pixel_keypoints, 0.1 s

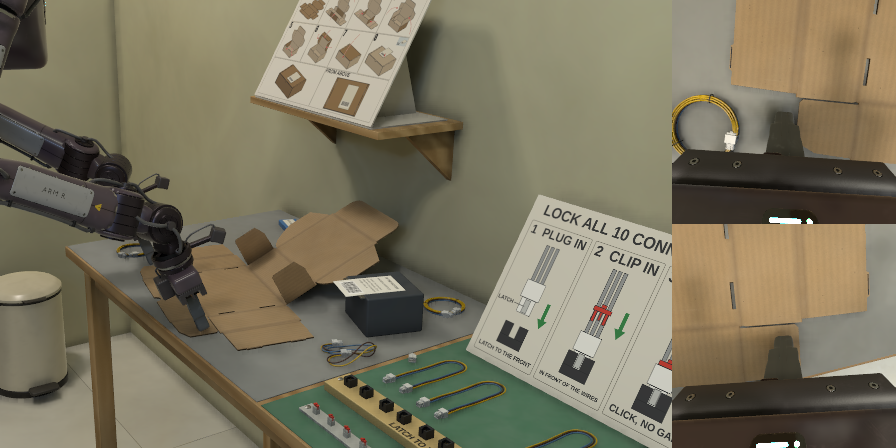R -241 176 1521, 29 86 42, 42 28 -86, 0. L -400 73 1842, 29 86 43, 43 28 -86, 0. Base. Camera 1452, 3 -95 -30

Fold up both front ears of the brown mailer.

R340566501363647501366653501 L297480498320554496317548499 B500500500
